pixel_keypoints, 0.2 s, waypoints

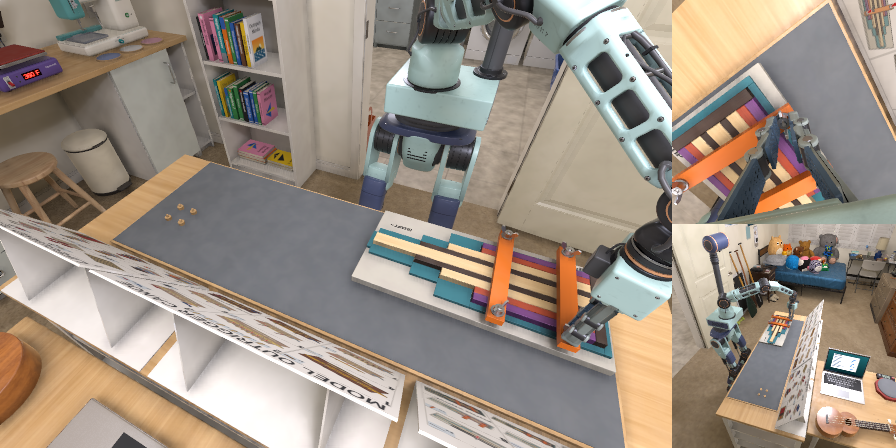R 404 176 550, 1 71 71, -69 52 -50, 16. Base. Camera 610, -1 -71 -71

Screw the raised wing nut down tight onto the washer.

R783596497745656481733657513 B500500500
